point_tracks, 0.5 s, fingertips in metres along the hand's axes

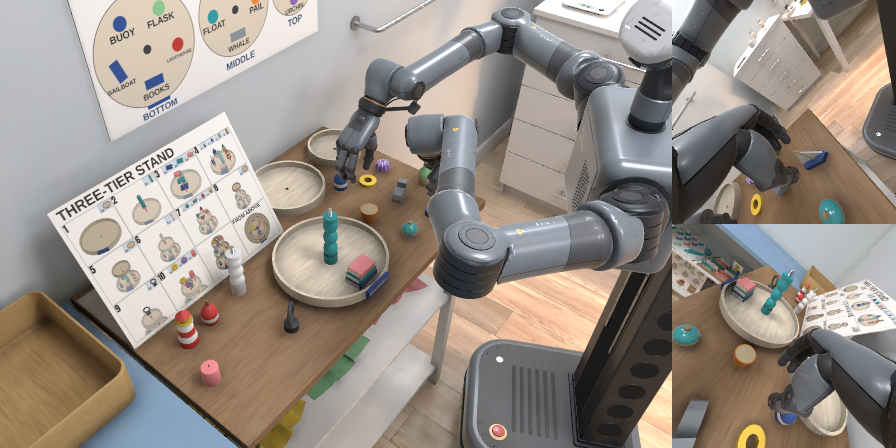R 52 -126 1431, 0 74 67, -67 50 -55, 43, tips 17 17 124, 26 77 124, 6 77 124, -13 40 67. L 227 -89 1358, -12 66 74, -64 52 -56, 36, tips 17 -21 124, 26 -73 125, 6 -73 124, -13 -41 67. Base. Camera 970, 0 -74 -68
0: (358.7, 125.8, 1.350)
1: (365.8, 163.2, 1.448)
2: (348.4, 175.3, 1.413)
3 thumb: (0.017, 0.017, 0.124)
4 index: (0.026, 0.077, 0.124)
5 middle: (0.006, 0.077, 0.124)
6 ring: (-0.013, 0.040, 0.067)
10: (451.5, 142.1, 1.269)
11: (430.5, 189.1, 1.343)
12: (444.3, 177.0, 1.374)
13 thumb: (0.017, -0.021, 0.124)
14 index: (0.026, -0.073, 0.125)
15 middle: (0.006, -0.073, 0.124)
16 ring: (-0.013, -0.041, 0.067)
base: (0.000, 0.000, 0.000)

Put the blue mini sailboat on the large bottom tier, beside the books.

0: (358.8, 125.9, 1.349)
1: (365.9, 163.4, 1.447)
2: (348.5, 175.5, 1.413)
10: (455.6, 141.0, 1.278)
11: (433.6, 186.4, 1.355)
12: (449.0, 175.4, 1.383)
13 thumb: (0.017, -0.022, 0.124)
15 middle: (0.006, -0.073, 0.125)
16 ring: (-0.013, -0.040, 0.067)
